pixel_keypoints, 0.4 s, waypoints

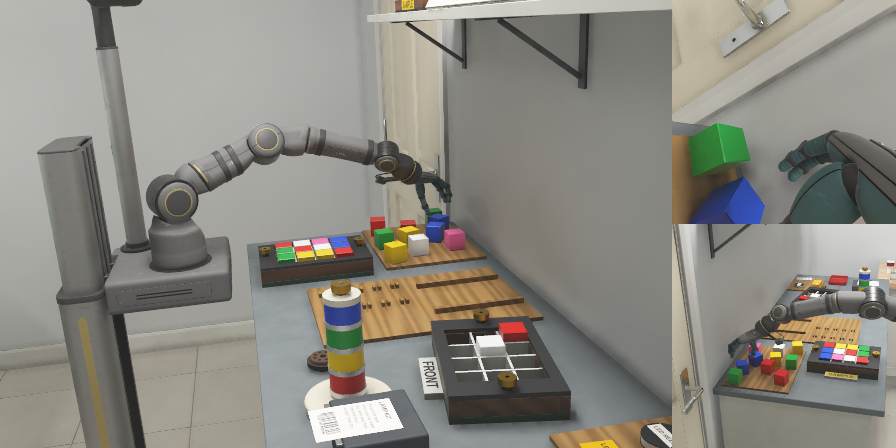R 274 -53 1880, 39 89 22, 73 -45 52, 62, tips 13 2 105, 18 76 106, 3 77 105. Base. Camera 1493, -7 -96 -28

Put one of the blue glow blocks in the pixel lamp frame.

R583416504590485505608467503t499500500i500500500m500500500 B500501500
